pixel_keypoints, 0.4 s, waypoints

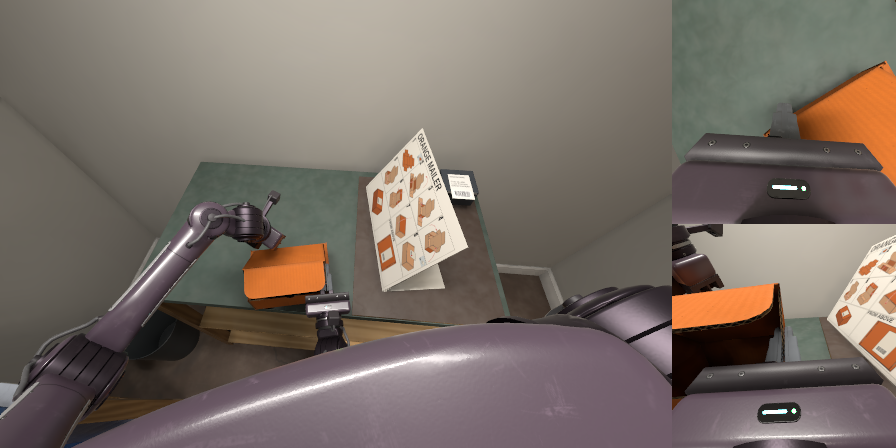R -31 123 718, -10 -87 47, 99 -7 8, 2. L -190 34 763, 0 17 99, 84 54 -9, 0. Base. Head -16 56. Camera 781, 0 -56 -83

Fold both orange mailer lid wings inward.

R492633500481567503496565505 L439503570450526551443518555 B500500500
